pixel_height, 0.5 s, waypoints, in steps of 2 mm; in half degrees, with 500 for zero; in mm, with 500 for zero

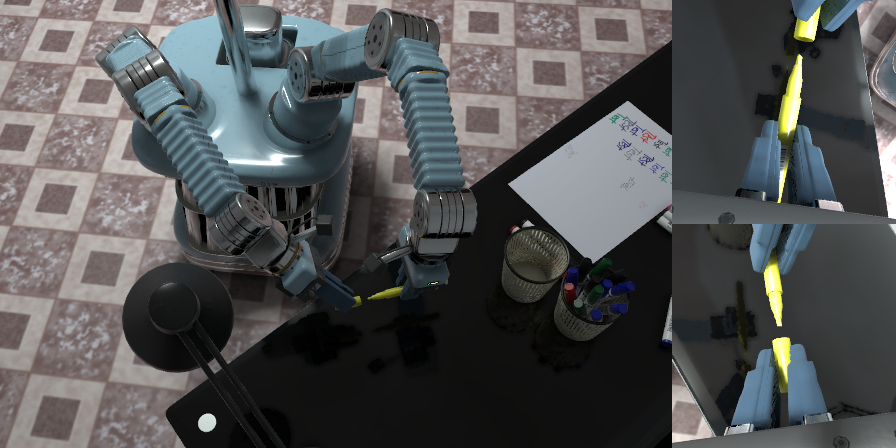R -40 1020 446, 66 71 -24, 20 -47 -86, 13. L 65 1021 464, -19 98 -4, -23 0 97, 13. Camera 1688, -4 87 50, 100 5 0

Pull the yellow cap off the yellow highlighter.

R337301330504504500487 L407288329500500500487
